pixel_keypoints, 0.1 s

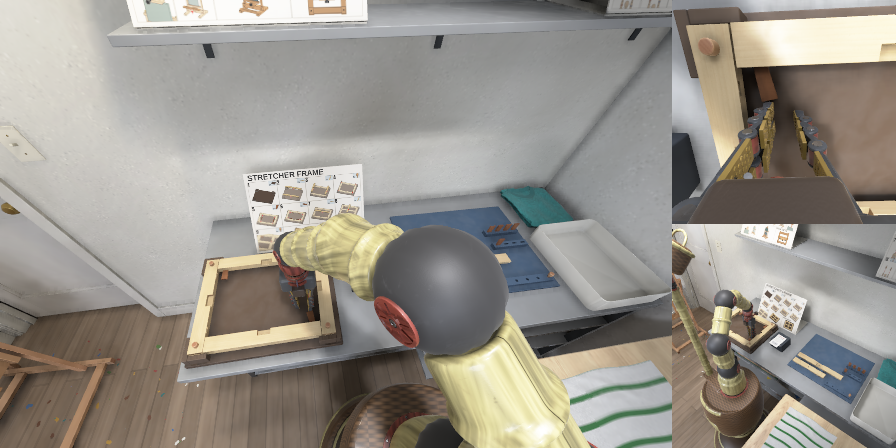R -102 244 803, 0 67 74, -99 11 -10, 26. Base. Camera 1615, 0 -66 -75

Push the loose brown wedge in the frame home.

R462591489474617491459621491 B500500500
